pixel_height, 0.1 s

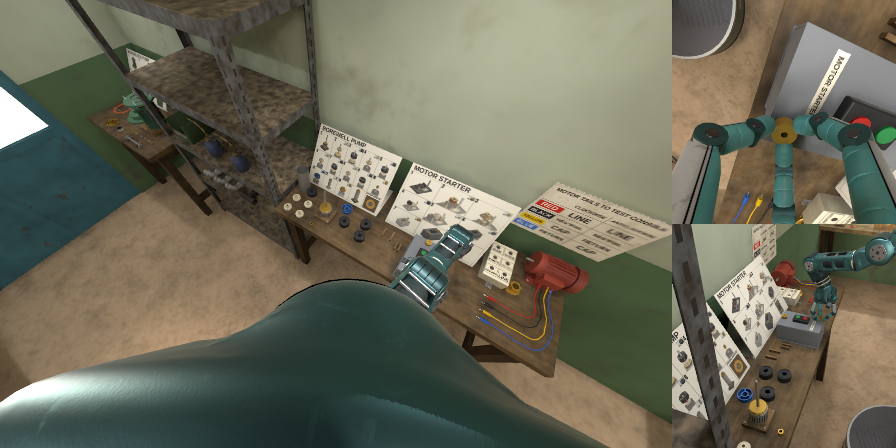R 328 826 270, 5 100 4, 67 -6 74, 20, tips 0 -18 152, 16 9 152, -15 9 152. Base. Camera 926, 0 85 52, 100 0 0

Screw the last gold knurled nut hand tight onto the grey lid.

R422275101501559501485t500510496i488490494m511493494 B500500500
